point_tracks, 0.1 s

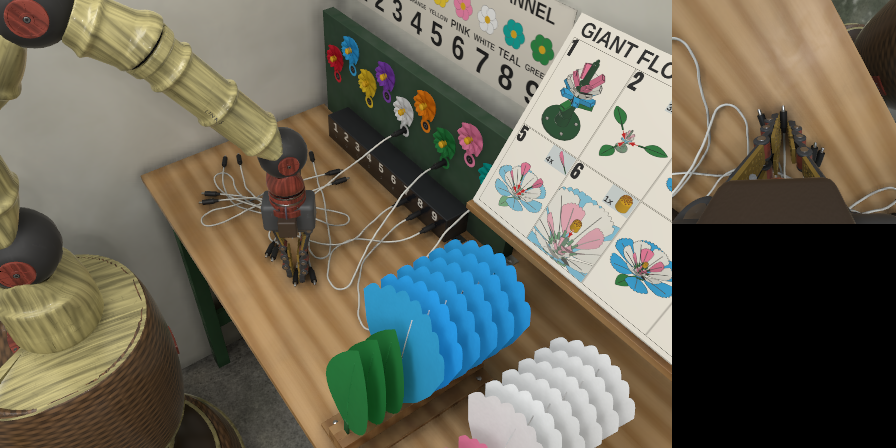R -77 85 1193, 4 72 69, -100 1 4, 10. Camera 919, -4 -71 -71
0: (289.7, 221.8, 1.110)
1: (302.8, 266.8, 1.192)
2: (287.2, 266.9, 1.193)

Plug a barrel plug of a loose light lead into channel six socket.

0: (288.6, 217.5, 1.103)
1: (299.2, 263.1, 1.185)
2: (288.8, 263.2, 1.186)
